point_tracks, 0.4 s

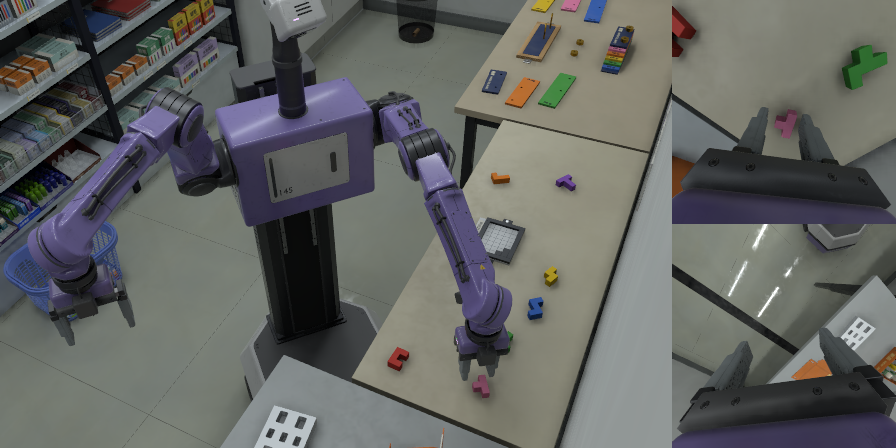R -414 180 1213, 6 72 69, 94 -28 21, 94. L 286 296 1400, 5 73 69, 99 -13 6, 44. Base. Camera 1233, -6 -73 -69
0: (77.7, 279.8, 1.130)
1: (66.0, 335.6, 1.200)
2: (131.5, 315.6, 1.225)
10: (481.4, 332.4, 1.318)
11: (491.5, 366.8, 1.402)
12: (460.5, 371.2, 1.398)
base: (0.000, 0.000, 0.000)

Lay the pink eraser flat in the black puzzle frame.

0: (77.6, 278.9, 1.131)
1: (65.8, 334.9, 1.201)
2: (131.4, 314.9, 1.225)
10: (486.4, 339.4, 1.303)
11: (496.6, 374.6, 1.385)
12: (464.9, 377.4, 1.385)
